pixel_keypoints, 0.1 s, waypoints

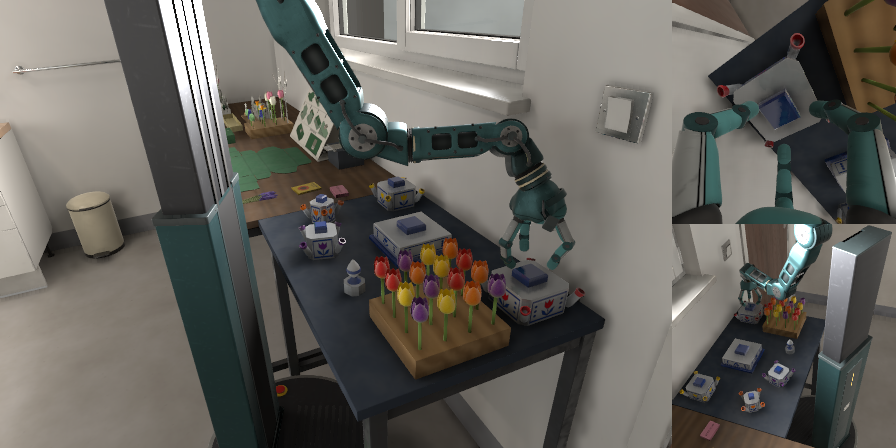R 386 64 882, 7 88 46, -77 -25 59, 68, tips 0 -42 153, 37 21 153, -37 21 153. Base. Camera 608, -7 -88 -46

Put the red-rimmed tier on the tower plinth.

R699465500716557498668536502t500500500i500500500m500500500 B500500500
